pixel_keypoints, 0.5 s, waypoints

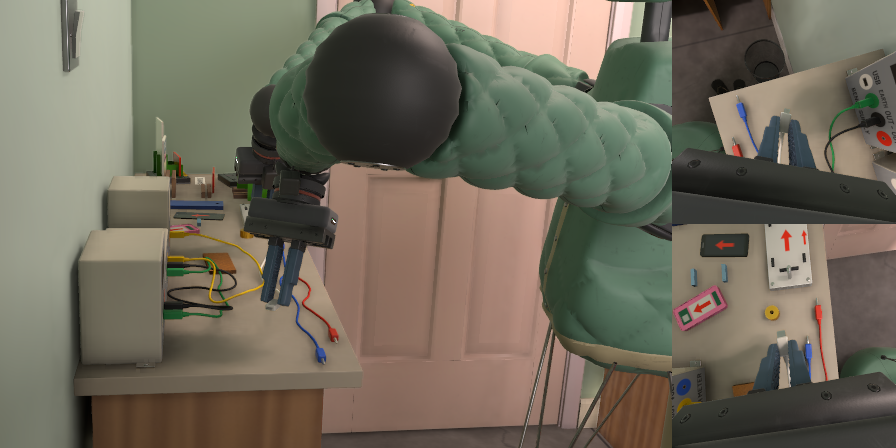R -133 -30 1525, -17 75 64, 96 -3 29, 13. L -77 92 1094, -20 97 -16, -94 -14 32, 13. Camera 448, 5 -96 -26

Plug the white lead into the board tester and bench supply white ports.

R413356473386443461395441465 L415438531380559541389564539
